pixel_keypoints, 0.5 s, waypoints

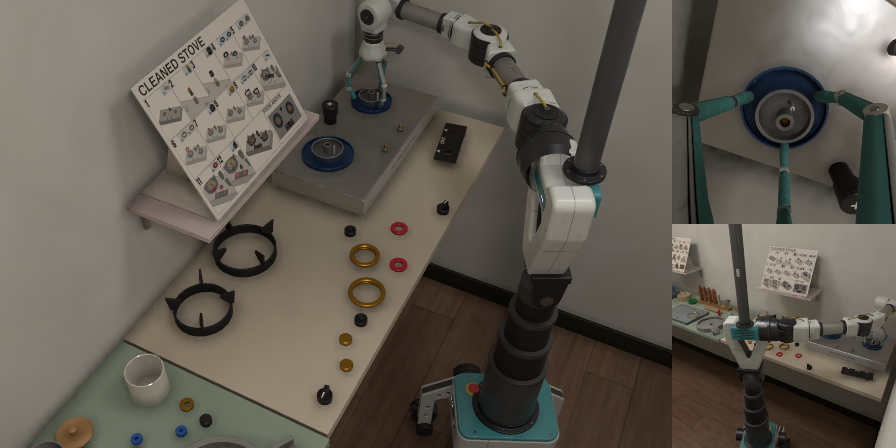R 114 -408 2315, 1 71 70, -54 59 -60, 96, tips 0 -54 199, 47 27 200, -47 28 200. Base. Camera 1434, 0 -71 -70

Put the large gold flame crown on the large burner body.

R536241477545277480525307475t500492500i507504500m493504500 B500500500
